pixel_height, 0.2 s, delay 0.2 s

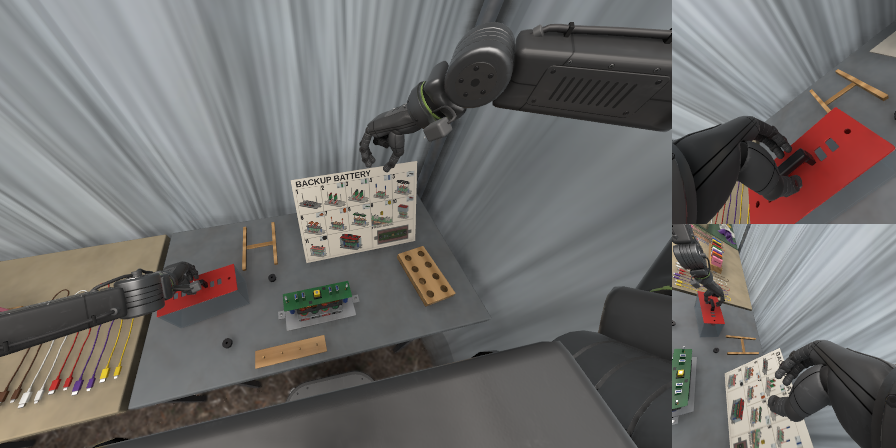R 82 282 360, -1 100 0, -83 -1 56, 21, tips 13 23 104, 20 56 105, 5 57 105, -8 34 55, -18 33 50. L -387 600 253, 0 100 0, 37 0 -93, 30, tips 12 -18 104, 20 -61 105, 5 -61 105, -8 -34 56, -18 -33 50. Base. Camera 752, 0 80 61, 100 0 0

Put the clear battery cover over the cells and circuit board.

R378162470500500500499t500500500i500499500m500499500r500500499l499501500 L192283152500500500485t500493500i500509500m500508500r500500501l500500500 B500500500
